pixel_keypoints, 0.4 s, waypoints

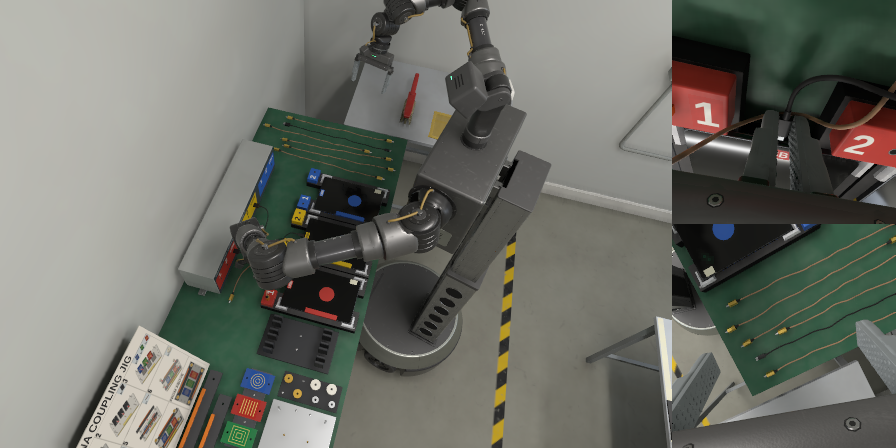R 117 -501 1599, -21 73 65, -87 -45 22, 110. L -198 193 1544, 28 56 78, 26 -83 50, 11. Base. Camera 1475, 5 -51 -86

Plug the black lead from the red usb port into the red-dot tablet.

R541240500 L430558500444579498443587501 B500500500
